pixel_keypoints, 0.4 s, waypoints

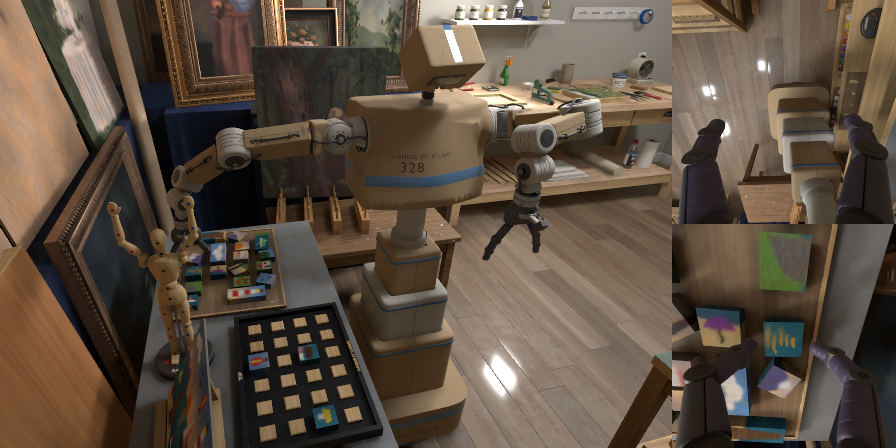R -481 131 1426, -2 86 50, -97 10 -21, 57, tips 0 -37 146, 0 37 147. L 464 73 1131, -2 86 51, -97 11 -23, 126, tips 0 75 146, 0 -74 147. Base. Camera 1648, 2 -86 -50

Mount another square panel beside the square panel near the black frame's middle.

R349511503369554503342559501t500500500i500500500 L684481499 B500500500
